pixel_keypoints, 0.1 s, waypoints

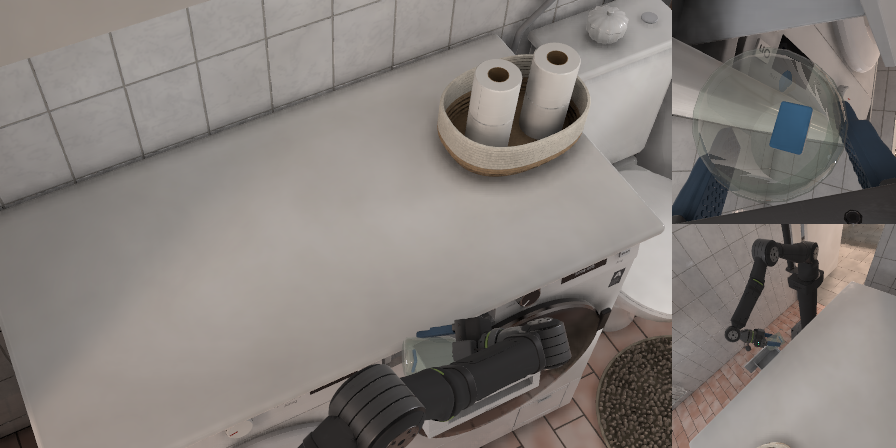R 158 234 1591, -80 19 57, 5 97 -25, 71. Camera 1441, -1 -59 -80

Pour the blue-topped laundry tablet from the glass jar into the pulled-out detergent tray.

R653697504590665501591735504
